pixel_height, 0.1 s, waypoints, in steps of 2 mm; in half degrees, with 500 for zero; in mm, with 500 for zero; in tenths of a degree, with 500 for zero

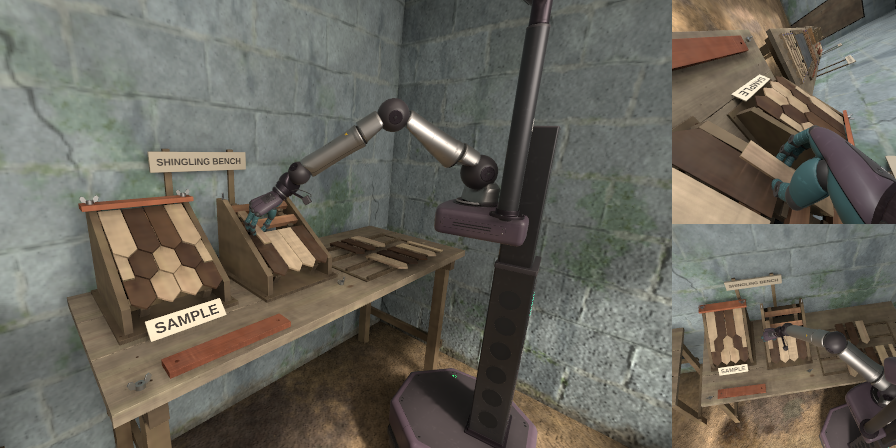R -252 297 1059, -30 90 31, -71 0 -70, 23, tips 14 29 124, 23 66 125, 6 66 125, -10 43 56, -22 42 51. Base. Camera 1264, 1 25 97, 100 -4 0

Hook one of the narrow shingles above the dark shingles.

R258229483500500500486t501515496i499492498m499492497r500499500l500500500 B500500500
